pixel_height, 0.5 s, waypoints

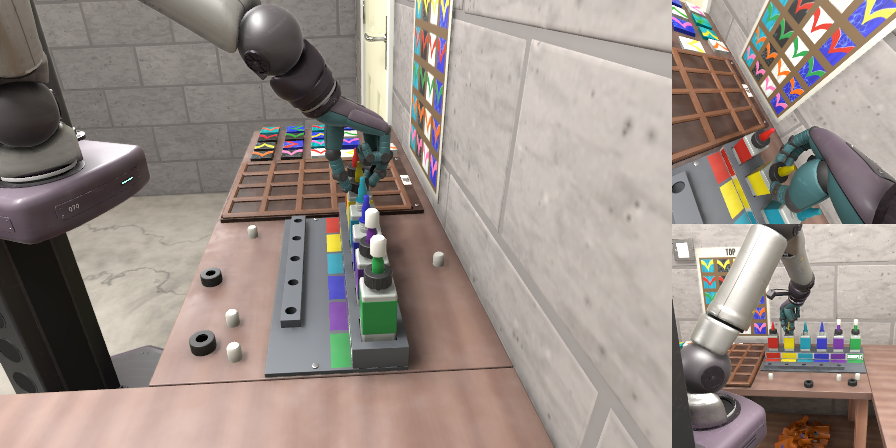R 24 262 631, 6 100 -4, 86 -4 51, 25, tips 16 26 124, 24 67 125, 6 66 125, -10 40 66, -22 39 60. Base. Camera 370, -2 47 88, 100 4 0

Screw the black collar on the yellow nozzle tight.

R356180105500536500482t501515496i499493498m499491497r500500497l501500498 B500500500
